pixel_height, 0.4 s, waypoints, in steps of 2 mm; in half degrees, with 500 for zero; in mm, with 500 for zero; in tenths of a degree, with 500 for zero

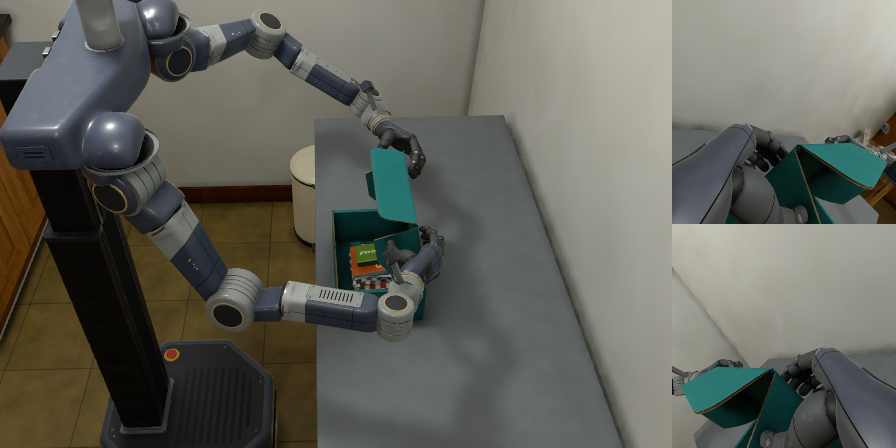R 145 997 999, -28 30 91, 93 -14 33, 57, tips 16 11 124, 21 83 126, 4 83 125, -13 83 121, -28 85 109. L 134 996 1233, -20 30 -93, -96 14 25, 56, tips 16 -11 124, 21 -83 126, 4 -83 125, -13 -83 121, -27 -85 110. Base. Camera 2044, 0 69 72, 100 0 0

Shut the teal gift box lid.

R402239522501500492499t500500501i500500500m500500500r500500500l500500500 L391168522501500492501t501500501i500500500m500500500l500501500 B500500500
